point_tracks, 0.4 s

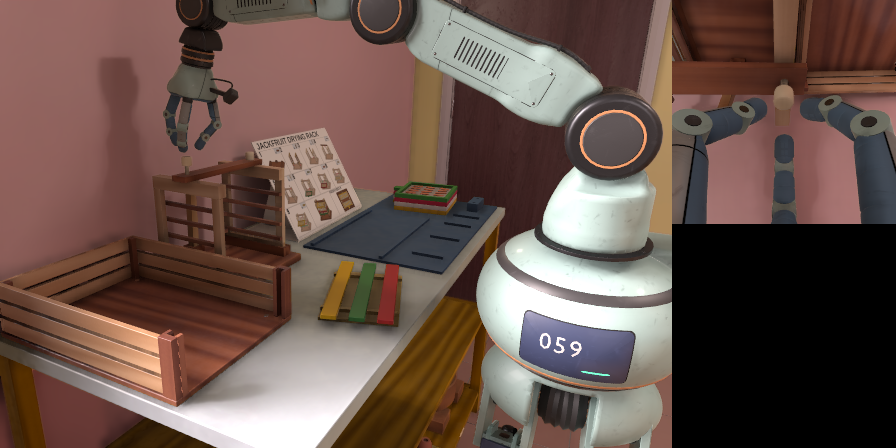R -295 -162 1017, -23 91 36, -83 1 -56, 32, tips 0 -24 146, 21 12 147, -21 12 147. Base. Camera 1253, 2 -96 -30
0: (193.5, 79.9, 0.974)
1: (198.5, 142.0, 1.032)
2: (172.3, 140.0, 1.002)
3: (0.000, -0.024, 0.146)
4: (0.021, 0.012, 0.147)
5: (-0.021, 0.012, 0.147)
base: (0.000, 0.000, 0.000)

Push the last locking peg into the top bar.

0: (194.4, 92.6, 0.981)
1: (199.4, 153.6, 1.039)
2: (173.1, 151.9, 1.009)
4: (0.021, 0.012, 0.146)
